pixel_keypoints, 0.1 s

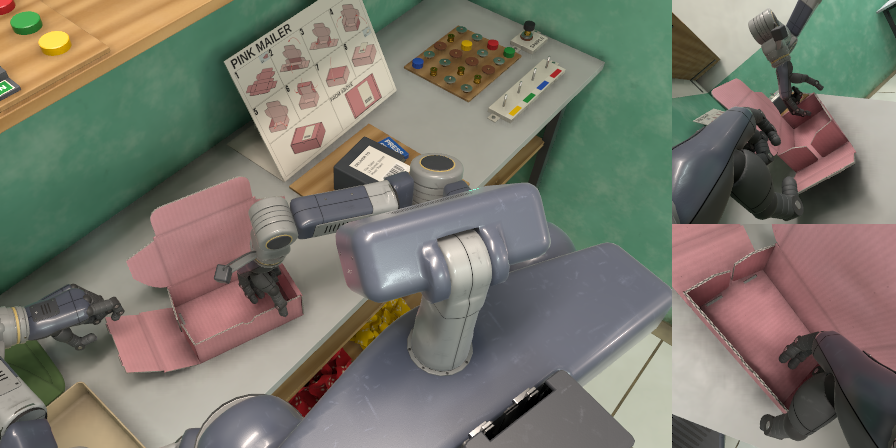R -124 145 1232, 29 80 53, -65 -25 72, 67, tips 15 6 124, 24 88 125, 6 88 125, -10 41 67, -22 39 59. L -391 179 1141, 44 35 82, -75 65 12, 26, tips 16 -18 107, 16 -75 108, 6 -43 75, -10 -40 66, -22 -39 60. Base. Camera 1117, -1 -63 -78

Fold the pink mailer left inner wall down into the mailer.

R411554525445639524421617521t500500500i500500500m500500500r500500500l500500500 L218628500263667501283639500t500500500i500500500m500500500r500500500l501500499 B500500500
